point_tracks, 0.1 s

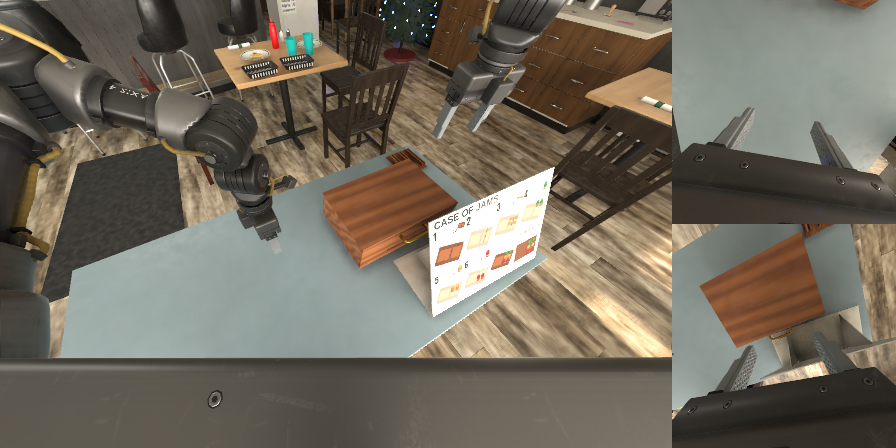R 259 -207 481, -5 51 86, 95 -25 20, 80. L -165 29 569, 0 58 82, 48 72 -51, 79. Base. Head 0 54. Camera 662, 0 -58 -81
0: (492.0, 64.3, 0.378)
1: (435.8, 130.6, 0.471)
2: (474.7, 122.8, 0.491)
10: (256.6, 203.7, 0.472)
11: (276.9, 249.4, 0.544)
12: (263.8, 220.5, 0.594)
base: (0.000, 0.000, 0.000)
head: (-0.001, 0.950)

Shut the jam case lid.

done
